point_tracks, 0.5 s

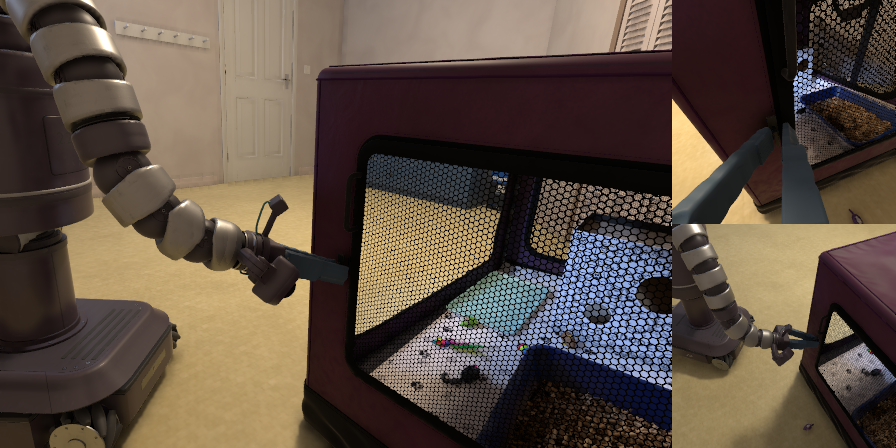R 6 95 732, 78 26 57, 52 22 -82, 17. Camera 759, 5 -96 -29
0: (284.1, 260.0, 0.664)
1: (332.8, 269.7, 0.747)
2: (343.2, 276.1, 0.717)

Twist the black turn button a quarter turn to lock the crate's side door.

0: (280.0, 260.8, 0.676)
1: (332.8, 268.2, 0.751)
2: (340.6, 274.8, 0.722)
